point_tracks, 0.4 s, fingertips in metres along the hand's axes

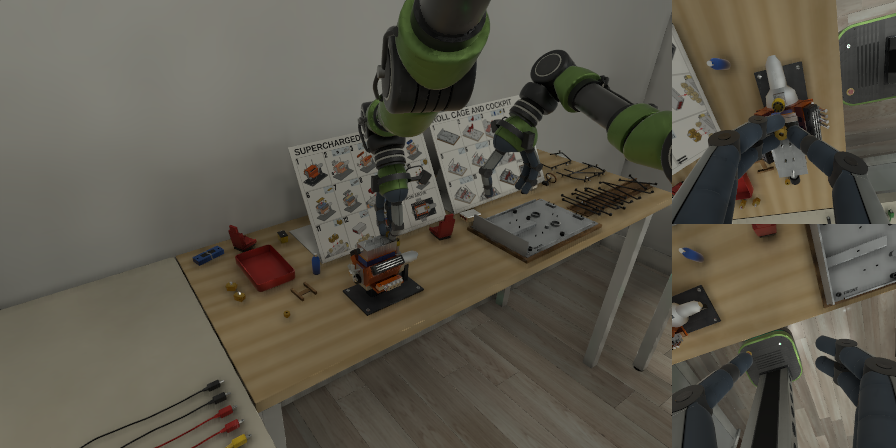R 364 -77 942, 3 87 50, 95 -18 25, 65, tips 0 -42 145, 12 40 146, -12 40 146. L 115 15 940, 3 85 52, 23 50 -83, 4, tips 0 12 146, 12 -8 147, -12 -11 147. Base. Camera 1421, -3 -87 -50
0: (515.1, 132.2, 0.882)
1: (488.3, 189.9, 0.931)
2: (522.4, 183.7, 0.952)
3 thumb: (0.000, -0.042, 0.145)
4 index: (0.012, 0.040, 0.146)
5 middle: (-0.012, 0.040, 0.146)
10: (391.0, 179.1, 0.877)
11: (391.0, 232.9, 0.930)
12: (387.3, 227.2, 0.950)
13 thumb: (0.000, 0.012, 0.146)
14 index: (0.012, -0.008, 0.147)
15 middle: (-0.012, -0.011, 0.147)
base: (0.000, 0.000, 0.000)

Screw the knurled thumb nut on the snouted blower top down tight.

0: (515.1, 132.2, 0.882)
1: (488.3, 189.9, 0.931)
2: (522.6, 183.7, 0.953)
4 index: (0.012, 0.041, 0.146)
10: (389.1, 178.4, 0.879)
11: (385.5, 232.4, 0.931)
12: (389.6, 228.2, 0.946)
13 thumb: (0.000, -0.004, 0.139)
14 index: (0.012, 0.001, 0.142)
15 middle: (-0.012, 0.001, 0.142)
